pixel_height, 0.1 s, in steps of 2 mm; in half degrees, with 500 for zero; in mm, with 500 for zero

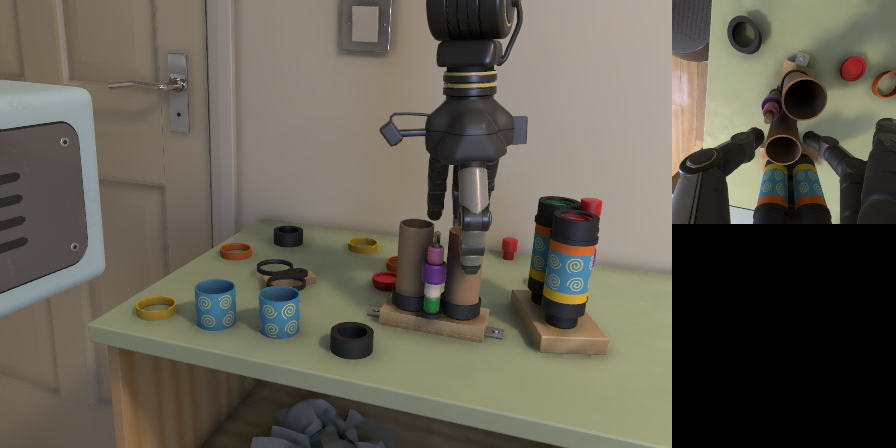R 167 250 732, 7 100 -2, 8 1 100, 52, tips 0 -39 176, 30 119 162, 0 36 178, -30 119 162. Camera 1144, 1 30 95, 100 -3 0

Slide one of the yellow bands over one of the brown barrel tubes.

R467234452500500500501i500505495m500500500r500503497
